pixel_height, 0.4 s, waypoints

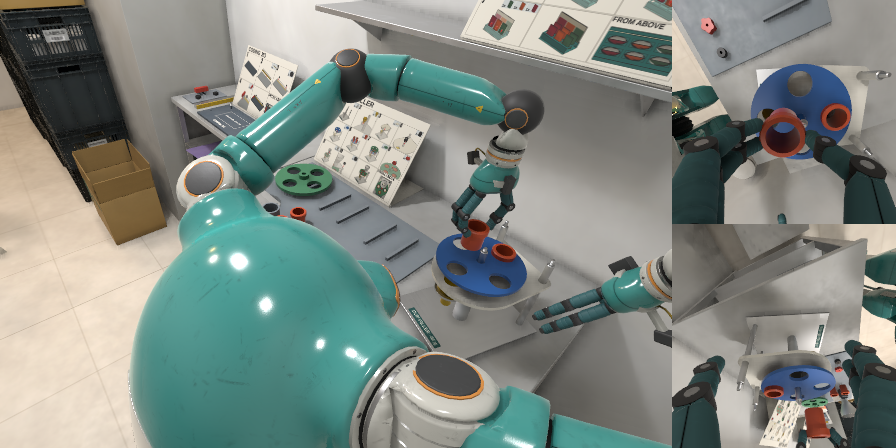R 438 497 415, -16 90 40, -93 -1 -37, 126, tips 0 -75 146, 12 74 147, -12 74 147. L 306 456 590, -1 100 0, 96 1 27, 42, tips 0 30 145, 12 -30 147, -12 -29 146. Base. Camera 748, 3 62 79, 100 -4 0

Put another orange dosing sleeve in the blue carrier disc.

R576309251500500500500t500500500i500499500m500500500 L511248280500500499485t500485497i500513498m500511498 B500500500
